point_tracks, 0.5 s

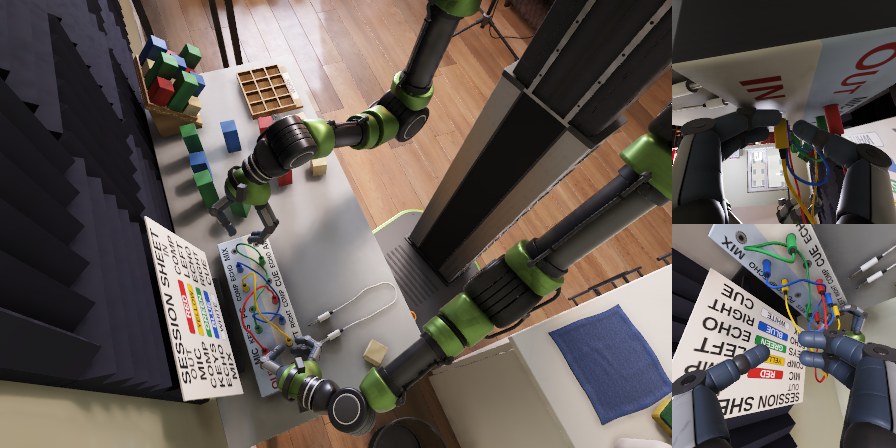R -195 30 811, -21 87 44, 97 25 -4, 28, tips 0 -23 130, 12 22 130, -12 22 131. L -108 270 877, -32 -33 89, -95 8 -31, 17, tips 0 17 129, 12 -11 127, -12 -22 132. Base. Camera 1747, 7 -44 -89
0: (247.5, 184.2, 0.759)
1: (230.3, 234.3, 0.812)
2: (252.3, 240.1, 0.810)
3: (0.000, -0.023, 0.130)
4: (0.012, 0.022, 0.130)
5: (-0.012, 0.022, 0.131)
10: (299.4, 379.8, 0.770)
11: (278.6, 344.6, 0.871)
12: (294.8, 341.7, 0.883)
13: (0.000, 0.017, 0.129)
14: (0.012, -0.011, 0.127)
15: (-0.012, -0.022, 0.132)
base: (0.000, 0.000, 0.000)

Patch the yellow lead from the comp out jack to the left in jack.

0: (247.4, 184.3, 0.759)
1: (230.2, 234.5, 0.812)
2: (252.3, 240.2, 0.811)
4: (0.012, 0.023, 0.130)
5: (-0.012, 0.023, 0.130)
10: (301.3, 374.3, 0.760)
11: (276.5, 342.7, 0.860)
12: (298.2, 339.2, 0.876)
13: (0.000, 0.020, 0.129)
14: (0.012, -0.032, 0.133)
15: (-0.012, -0.019, 0.131)
